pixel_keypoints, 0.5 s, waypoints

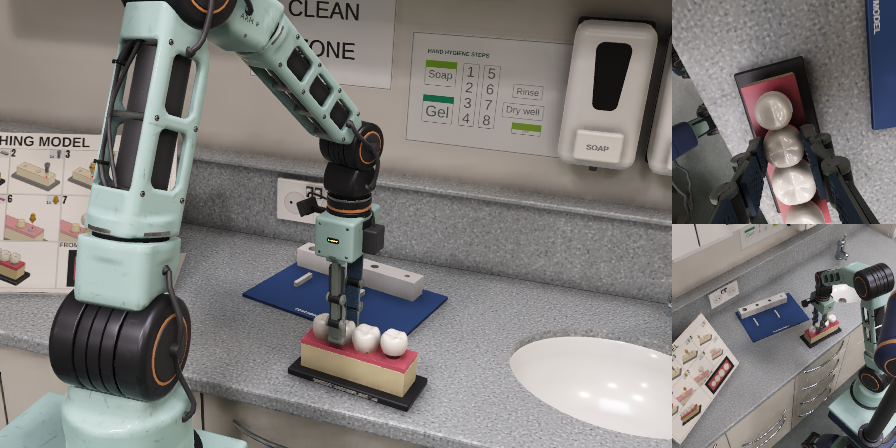R 12 149 1102, -3 93 37, 45 -32 84, 35. Base. Camera 639, 4 -93 -37

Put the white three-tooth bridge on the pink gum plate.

R510537500493667485520627514 B500500500
